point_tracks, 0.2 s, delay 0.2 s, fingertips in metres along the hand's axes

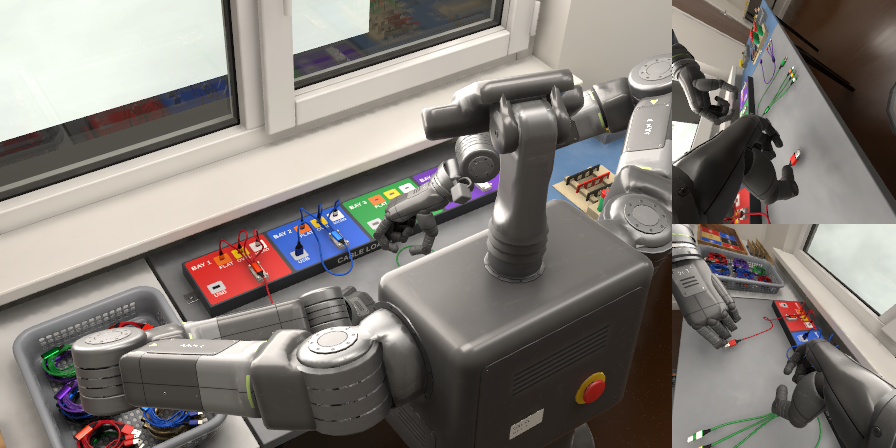R 119 54 1532, -5 89 46, -98 -13 14, 8, tips 17 31 106, 18 64 108, 6 43 74, -10 40 66, -22 39 59. L 21 193 1463, -26 49 83, -76 43 -49, 17, tips 17 -24 107, 17 -69 107, 6 -43 74, -10 -40 66, -22 -39 59. Base. Camera 1160, 0 -75 -67
0: (409.0, 191.7, 1.478)
1: (410.6, 254.7, 1.531)
2: (394.8, 252.5, 1.534)
3 thumb: (0.017, 0.031, 0.106)
4 index: (0.018, 0.064, 0.108)
5 middle: (0.006, 0.043, 0.074)
6 ring: (-0.010, 0.040, 0.066)
7 little: (-0.022, 0.039, 0.059)
10: (368.0, 308.5, 1.363)
11: (338.8, 343.5, 1.454)
12: (355.6, 332.4, 1.472)
13 thumb: (0.017, -0.024, 0.107)
14 index: (0.017, -0.069, 0.107)
15 middle: (0.006, -0.043, 0.074)
16 ring: (-0.010, -0.040, 0.066)
17 little: (-0.022, -0.039, 0.059)
base: (0.000, 0.000, 0.000)

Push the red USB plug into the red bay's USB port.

0: (375.3, 213.1, 1.465)
1: (390.7, 275.9, 1.511)
2: (373.6, 279.2, 1.507)
3 thumb: (0.017, 0.029, 0.106)
4 index: (0.018, 0.066, 0.108)
5 middle: (0.006, 0.043, 0.075)
6 ring: (-0.010, 0.041, 0.065)
7 little: (-0.021, 0.039, 0.059)
10: (380.0, 322.2, 1.358)
11: (348.9, 338.7, 1.462)
12: (362.7, 330.4, 1.473)
13 thumb: (0.017, -0.029, 0.107)
14 index: (0.017, -0.062, 0.108)
16 ring: (-0.010, -0.040, 0.065)
17 little: (-0.021, -0.039, 0.060)
